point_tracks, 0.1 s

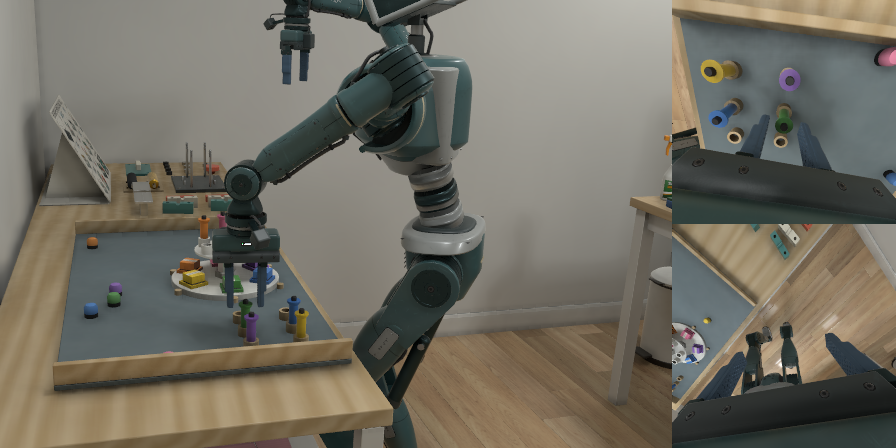R -105 -378 1960, -4 96 27, 31 -24 92, 110. L -155 129 1297, -4 96 27, -99 1 -16, 40. Base. Camera 557, 4 -96 -27
0: (295.6, 29.3, 1.927)
1: (285.1, 78.8, 1.900)
2: (303.1, 75.4, 2.019)
10: (244.8, 231.1, 1.265)
11: (226.7, 298.7, 1.292)
12: (262.1, 297.8, 1.302)
base: (0.000, 0.000, 0.000)

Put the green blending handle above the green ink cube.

10: (244.9, 235.3, 1.266)
11: (226.7, 302.7, 1.293)
12: (262.1, 301.8, 1.303)
